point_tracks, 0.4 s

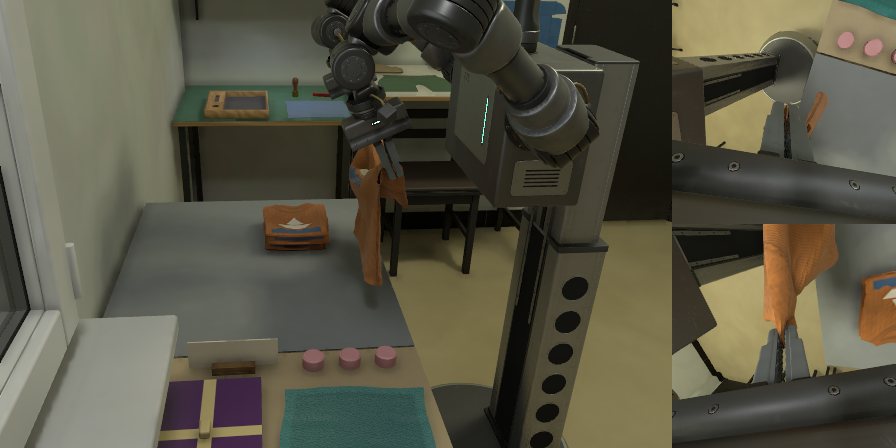R 67 -248 1462, 38 81 44, -92 39 7, 5. L 105 -96 1147, 38 81 44, -92 39 7, 3. Base. Camera 770, 3 -90 -43
0: (344.7, 67.6, 1.409)
1: (369.1, 113.4, 1.461)
2: (358.9, 117.8, 1.463)
10: (369.8, 110.8, 1.094)
11: (387.3, 172.4, 1.148)
12: (399.2, 167.4, 1.146)
base: (0.000, 0.000, 0.000)

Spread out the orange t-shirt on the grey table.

0: (344.7, 67.6, 1.409)
1: (369.4, 113.3, 1.461)
2: (358.6, 117.9, 1.463)
10: (369.8, 110.8, 1.093)
11: (388.2, 172.1, 1.147)
12: (398.4, 167.7, 1.146)
